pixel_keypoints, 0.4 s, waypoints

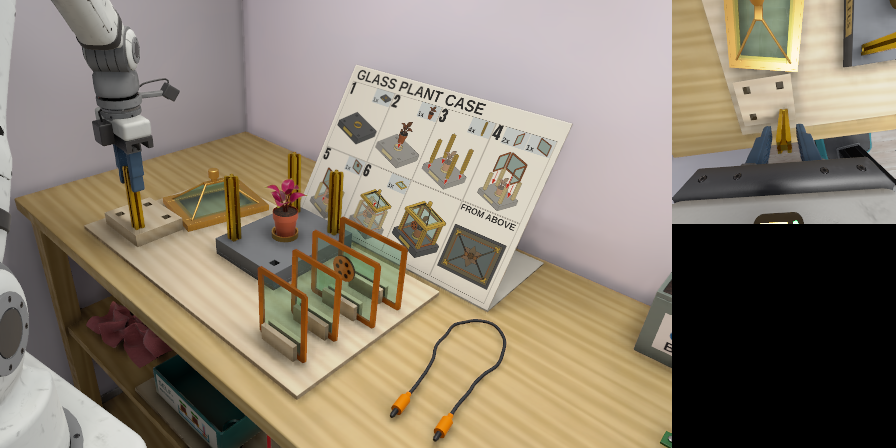R -358 -77 976, -4 87 50, 68 39 -62, 34. Camera 563, 4 -87 -50

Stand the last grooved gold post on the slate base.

R286335499293430489299437511
